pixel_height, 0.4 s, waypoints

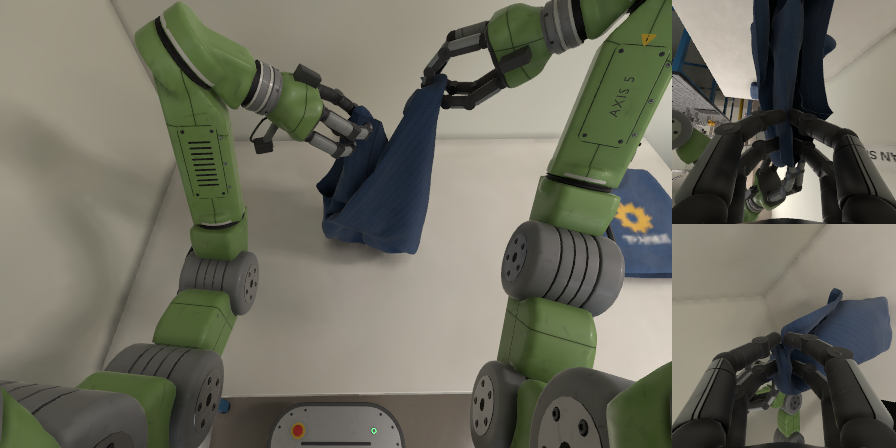R 156 290 460, -66 67 34, 59 75 -31, 2, tips 19 -10 146, 18 7 145, -18 11 146, -18 -11 146. L 32 336 401, 77 60 22, -28 0 96, 0, tips 18 10 144, 18 -5 142, -18 -8 143, -18 8 144. Base. Head 0 56. Camera 740, 0 83 56, 100 0 0

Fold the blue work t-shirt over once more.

R436081450500500500498t500506497i500493497m500490496r500511495 L355131404500500501500t500480489i500525485m500529483r500471483 B500500500 E499500
